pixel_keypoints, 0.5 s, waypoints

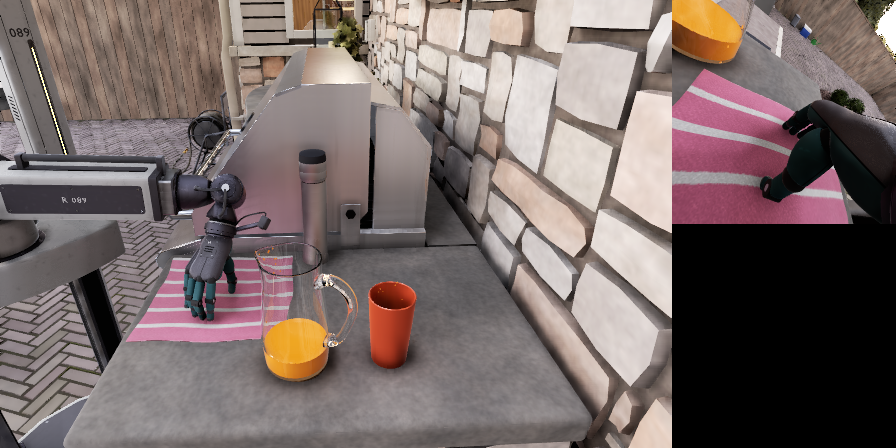R -244 162 879, 1 89 46, -30 44 -84, 78, tips 15 1 122, 21 94 122, 4 94 123, -13 95 119, -28 94 102. Camera 564, -1 -89 -46

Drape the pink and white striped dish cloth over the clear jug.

R376543503396597500373636506t500500500i500500500r500501500l500500500
